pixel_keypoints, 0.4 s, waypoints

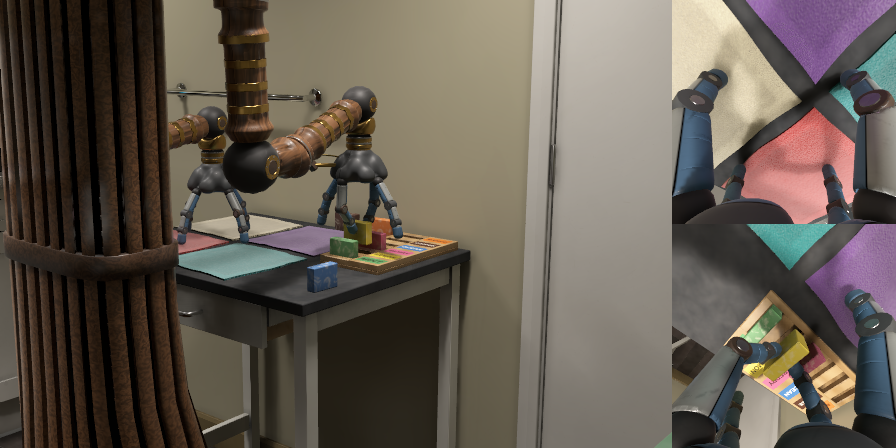R 52 4 2086, 0 98 20, 66 -15 73, 16, tips 0 -18 178, 115 0 177, 0 17 178, -116 0 177. L -314 19 2321, 0 98 20, 76 13 -64, 195, tips 0 110 179, 110 0 179, 0 -110 179, -110 0 179. Base. Camera 1327, 0 -98 -20

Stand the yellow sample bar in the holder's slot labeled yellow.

R522432501518509504524507498t500514492i501500500m500481488r500500500 L378441500
